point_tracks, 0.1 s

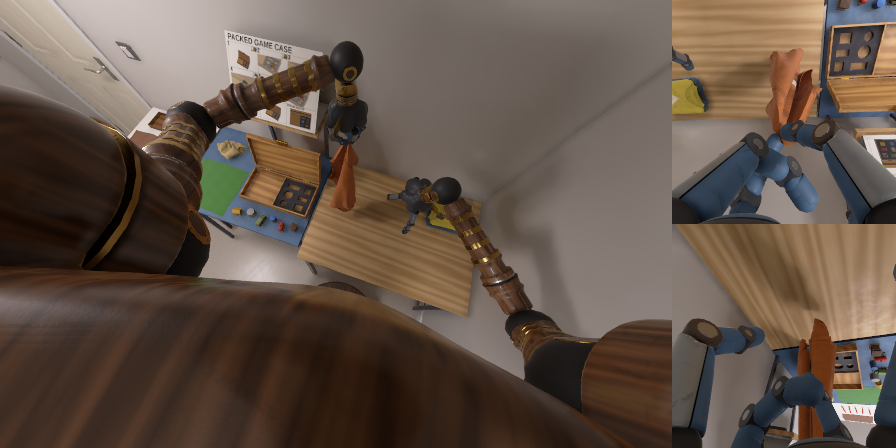R 281 -109 934, -14 -4 99, -99 2 -14, 70, tips 0 -44 179, 140 0 161, 0 45 179, 26 0 113. L 43 -299 806, 6 32 95, -92 39 -7, 1, tips 0 7 177, -26 0 114, 1 -13 179, -140 0 160. Base. Head 18 69. Camera 1231, 0 -36 -93
0: (416.8, 194.6, 0.816)
1: (412.4, 196.9, 0.941)
2: (392.0, 197.0, 0.928)
3: (0.000, -0.044, 0.179)
4: (0.140, 0.000, 0.161)
5: (0.000, 0.045, 0.179)
6: (0.026, 0.000, 0.113)
10: (346.5, 114.1, 0.693)
11: (344.3, 141.1, 0.806)
12: (349.6, 139.0, 0.807)
13: (0.000, 0.007, 0.177)
14: (-0.026, 0.000, 0.114)
15: (0.001, -0.013, 0.179)
16: (-0.140, 0.000, 0.160)
base: (0.000, 0.000, 0.000)
head: (0.319, 1.197)

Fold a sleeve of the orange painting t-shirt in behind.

0: (416.1, 199.2, 0.823)
1: (411.0, 198.6, 0.948)
2: (390.9, 199.8, 0.933)
3: (0.000, -0.045, 0.179)
6: (0.026, 0.000, 0.114)
10: (347.7, 111.4, 0.681)
11: (345.6, 139.0, 0.794)
12: (350.5, 136.4, 0.796)
13: (0.000, 0.003, 0.175)
15: (0.000, -0.005, 0.175)
